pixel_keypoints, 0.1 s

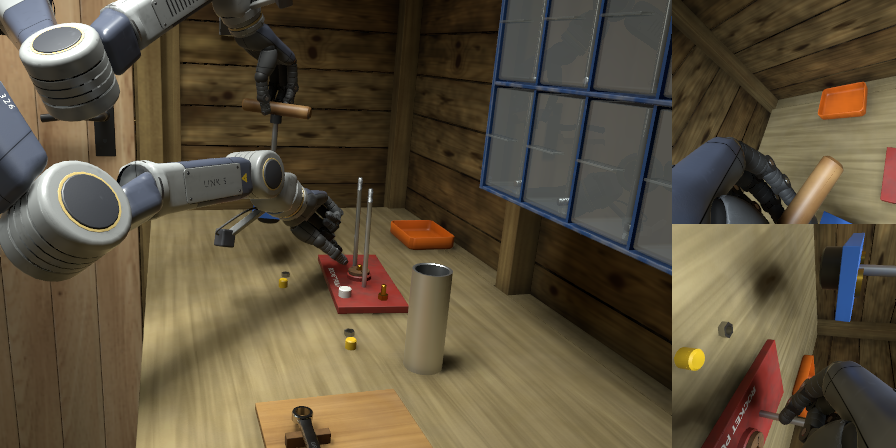R 3 47 996, 70 65 30, -15 -28 95, 23, tips 15 20 124, 15 74 126, 6 43 74, -10 40 66, -21 39 60. L -105 -203 1034, -5 96 27, -58 19 -79, 19, tips 16 -25 125, 22 -64 124, 5 -54 126, -13 -54 122, -28 -57 109. Base. Camera 377, 5 -96 -27

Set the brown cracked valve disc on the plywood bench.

R448468504502545506499533502t500500500i501499499m500500500r500500500l501500499 L440213499434323505443321494t500488497i500501500m500511494r500500500l500500500 B500500500
